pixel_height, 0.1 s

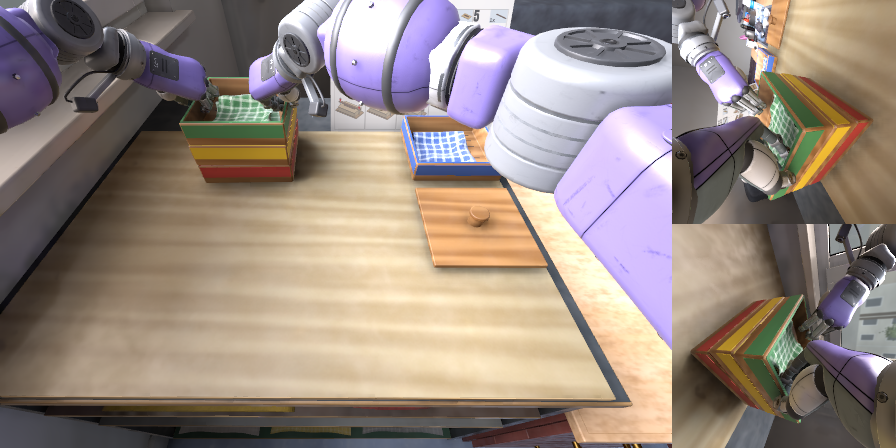R -97 285 549, 17 71 68, -99 10 13, 6, tips 16 36 124, 23 57 126, 8 58 125, -10 43 55. L -274 284 550, -18 71 68, -98 -14 -11, 6, tips 17 -37 124, 26 -58 125, 2 -58 125, -11 -43 56. Base. Head 0 50. Camera 435, 0 77 64, 100 0 0

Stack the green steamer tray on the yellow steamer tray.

R286102149500500500504t500497500i500502500m500503500r500499500 L195101151500500500504t500503500i500498500m500498500r500500500 E500500
